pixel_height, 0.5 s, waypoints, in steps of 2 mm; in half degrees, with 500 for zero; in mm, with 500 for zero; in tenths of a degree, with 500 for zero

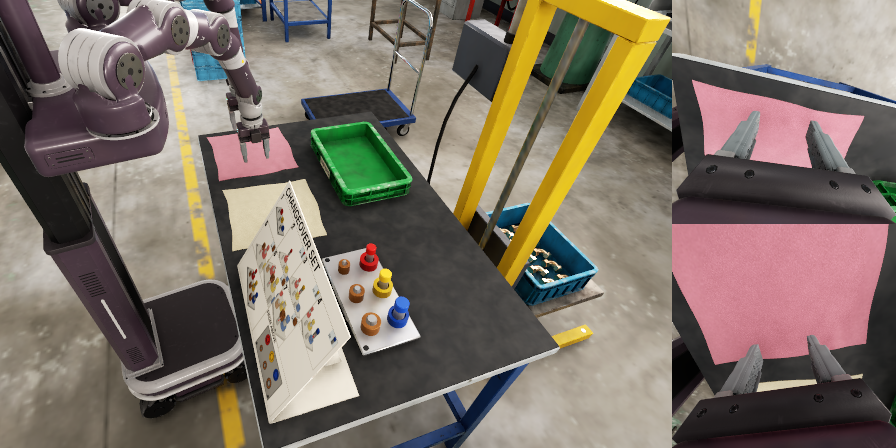R -228 807 1131, 1 100 0, 93 -1 37, 63. L -299 810 1329, 1 100 0, 93 -1 37, 65. Base. Camera 1660, 4 70 71, 100 -5 0

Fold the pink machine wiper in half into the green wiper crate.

R257165406501502501500 L244133406500502500500 B500500500
